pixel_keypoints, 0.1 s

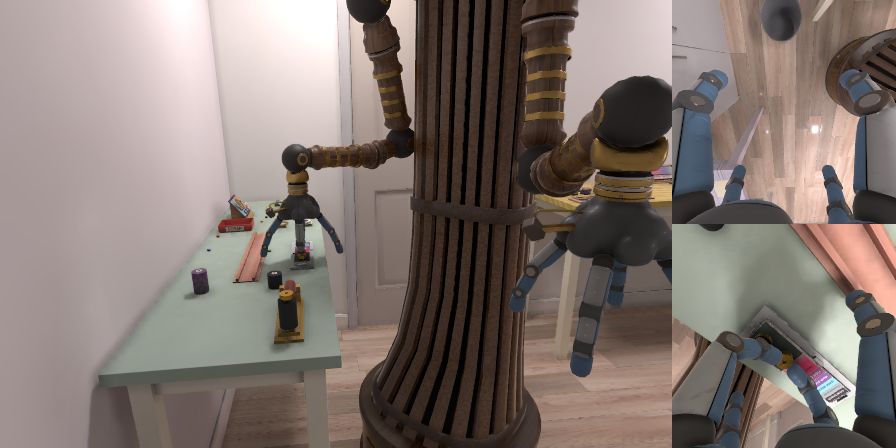R -105 82 1232, 4 96 27, -4 -27 96, 16, tips 0 -17 163, 116 0 176, 1 18 163, -116 0 177. L 365 139 553, 4 96 27, -74 -16 65, 195, tips 0 110 179, 110 0 179, 0 -110 179, -110 0 179. Base. Camera 445, -4 -96 -27

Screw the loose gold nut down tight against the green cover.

R463483500465540506465538495t501520482i500500500m497471475r500500500 L774525500681615500860691500 B500500500
